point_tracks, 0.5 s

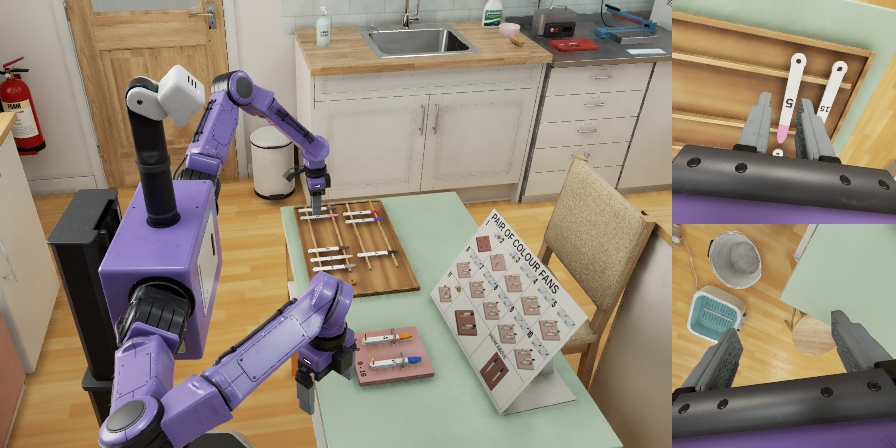R -16 294 1094, -1 83 56, 66 -42 62, 94. L -65 -52 1946, -1 83 56, -17 -55 82, 28. Base. Camera 1910, 1 -83 -56
0: (325.7, 338.8, 1.026)
1: (304.0, 406.2, 1.058)
2: (346.4, 368.8, 1.129)
10: (314.4, 173.8, 1.879)
11: (313.7, 202.7, 1.966)
12: (315.9, 210.7, 1.927)
base: (0.000, 0.000, 0.000)

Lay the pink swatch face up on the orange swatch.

0: (325.8, 339.1, 1.026)
1: (304.1, 406.6, 1.058)
2: (346.5, 369.2, 1.129)
10: (313.8, 176.2, 1.891)
11: (313.2, 204.7, 1.978)
12: (315.3, 212.8, 1.939)
